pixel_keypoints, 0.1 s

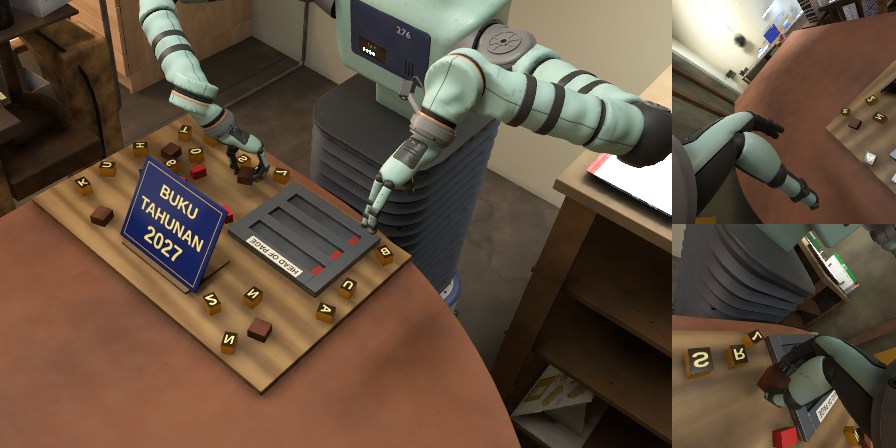R -179 -106 1426, -9 71 70, 99 16 -3, 25, tips 13 20 104, 18 58 105, 3 58 105. L 78 -25 1023, -8 70 71, 64 -51 58, 81, tips 13 10 103, 18 -89 104, 3 -90 105. Base. Camera 1771, 9 -70 -71

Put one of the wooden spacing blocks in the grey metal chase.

R424351495415422493430423497t501513497i500492498m500495499 L565377500 B500500500
